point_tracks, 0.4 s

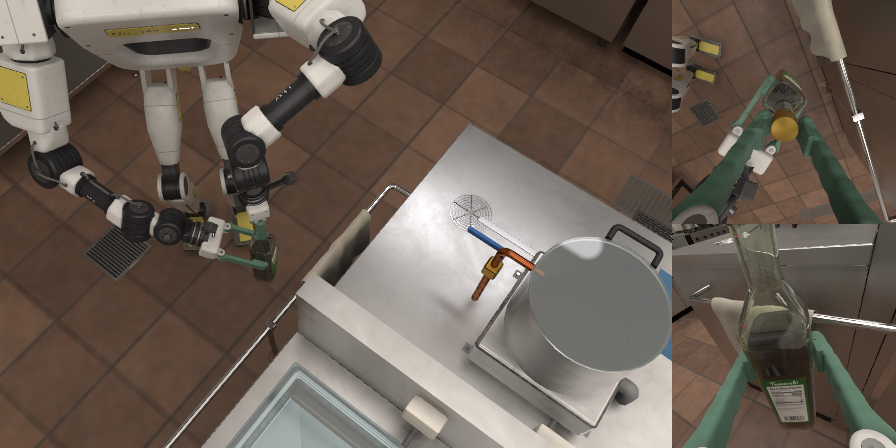R -190 73 1704, 93 27 24, -13 87 -47, 60. L -188 6 1577, -3 47 88, 31 84 -44, 31. Camera 2390, 2 -47 -88
0: (218.5, 238.9, 1.674)
1: (265.6, 237.3, 1.723)
2: (260.1, 264.6, 1.685)
10: (253.8, 201.0, 1.471)
11: (260.7, 234.3, 1.566)
12: (255.2, 216.7, 1.588)

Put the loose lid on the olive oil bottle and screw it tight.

0: (217.9, 238.5, 1.674)
1: (264.8, 238.2, 1.720)
2: (259.9, 262.5, 1.686)
10: (253.4, 201.2, 1.471)
11: (255.6, 228.6, 1.573)
12: (260.0, 222.2, 1.581)
